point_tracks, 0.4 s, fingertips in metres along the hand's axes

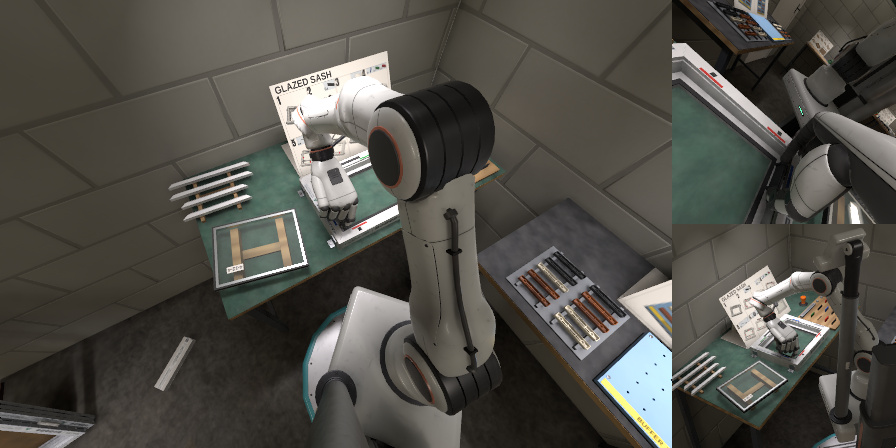R 5 -27 759, -10 55 83, 51 74 -44, 28, tips 22 33 177, 22 101 178, 9 64 89, -14 60 80, -31 60 72. Base. Camera 698, 0 -48 -87
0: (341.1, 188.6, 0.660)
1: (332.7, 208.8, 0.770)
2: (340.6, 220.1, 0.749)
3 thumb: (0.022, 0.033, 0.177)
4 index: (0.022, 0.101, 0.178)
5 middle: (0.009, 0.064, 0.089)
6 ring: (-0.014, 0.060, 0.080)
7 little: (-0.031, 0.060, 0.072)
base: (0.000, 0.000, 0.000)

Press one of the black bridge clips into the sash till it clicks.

0: (341.1, 190.4, 0.667)
1: (332.4, 209.8, 0.777)
2: (340.7, 221.7, 0.755)
3 thumb: (0.022, 0.030, 0.177)
4 index: (0.022, 0.102, 0.178)
6 ring: (-0.015, 0.061, 0.079)
7 little: (-0.030, 0.059, 0.072)
